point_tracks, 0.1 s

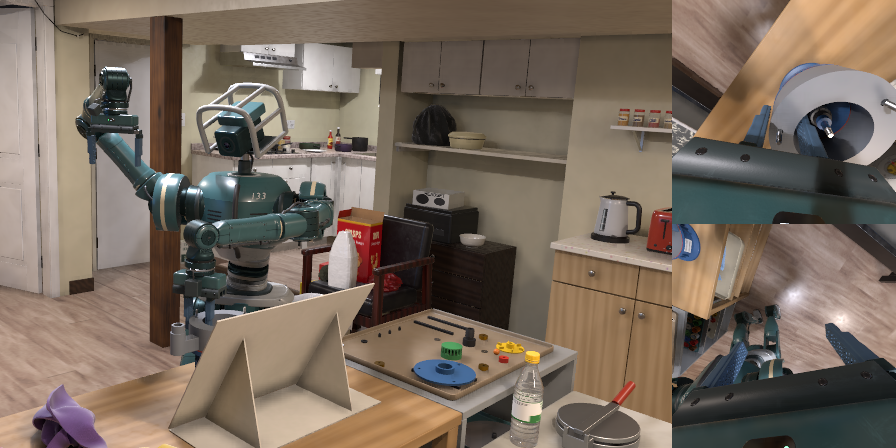R -580 -166 1773, -5 98 18, -100 -6 5, 110. L -312 229 1537, -6 98 17, 97 10 -22, 37. Base. Camera 652, 5 -98 -18
0: (113.8, 113.4, 1.752)
1: (138.5, 161.0, 1.770)
2: (89.9, 158.3, 1.776)
10: (199.1, 272.5, 1.516)
11: (209.5, 325.3, 1.531)
12: (186.3, 322.0, 1.544)
base: (0.000, 0.000, 0.000)

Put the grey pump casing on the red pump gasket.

0: (113.9, 113.4, 1.752)
1: (138.6, 161.0, 1.770)
2: (90.0, 158.2, 1.776)
10: (198.9, 272.5, 1.517)
11: (210.5, 325.4, 1.531)
12: (185.3, 321.9, 1.545)
